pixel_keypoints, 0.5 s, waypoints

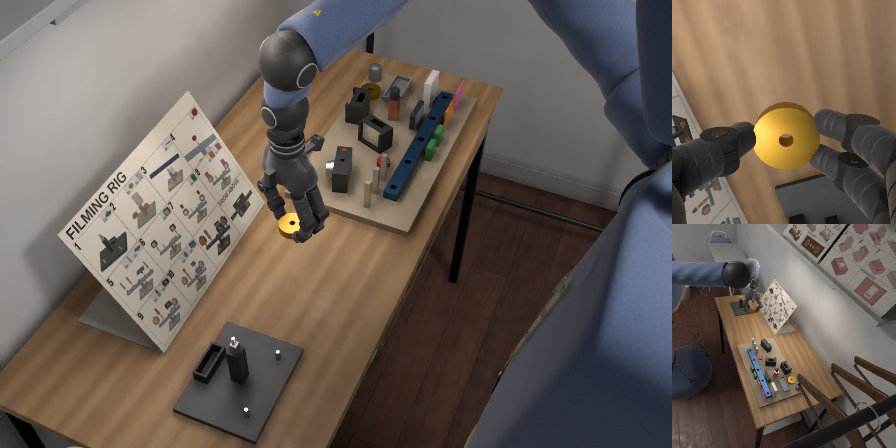R -82 -7 1356, 0 68 74, 72 52 -47, 40, tips 0 -32 176, 15 32 178, -15 30 178. Base. Camera 1156, 0 -68 -73

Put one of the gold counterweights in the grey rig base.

R418537378413598383434616389t500518495i500485497m500487497 B500500500
